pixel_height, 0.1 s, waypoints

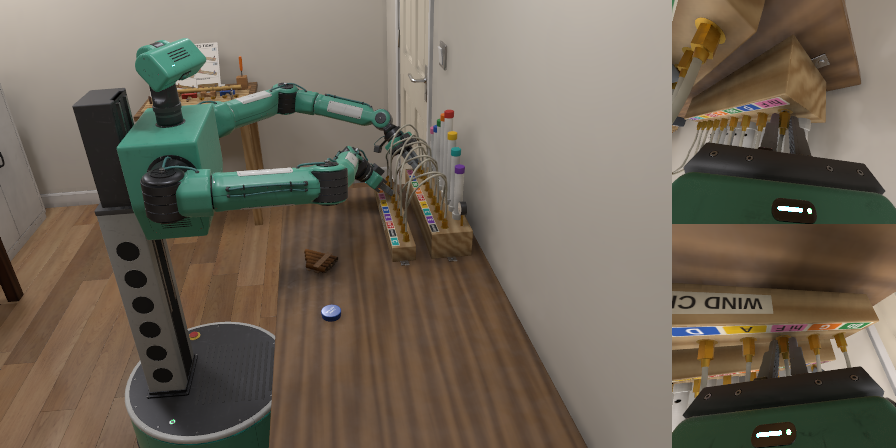R 129 852 1729, 64 71 29, -40 -2 92, 15. L 238 814 1845, 55 67 -49, 67 0 74, 15. Base. Camera 921, -3 49 87, 100 6 0

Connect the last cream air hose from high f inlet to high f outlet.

R389190068501500501510 L417165105501500501510 B500501500
